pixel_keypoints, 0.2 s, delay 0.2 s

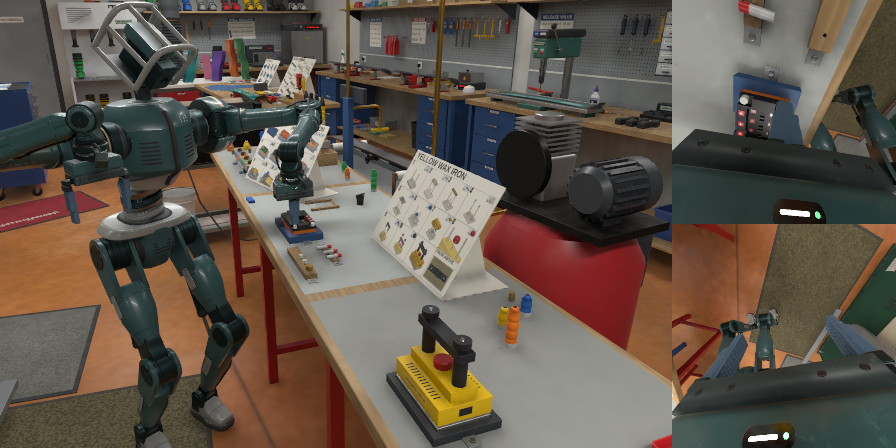R -525 -30 1187, 1 93 36, -65 28 -71, 110. L -123 -13 1583, 3 93 37, -94 15 -30, 0. Base. Camera 622, -1 -93 -36

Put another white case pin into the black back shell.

R258401500 L460447440454509439470505444 B500500500
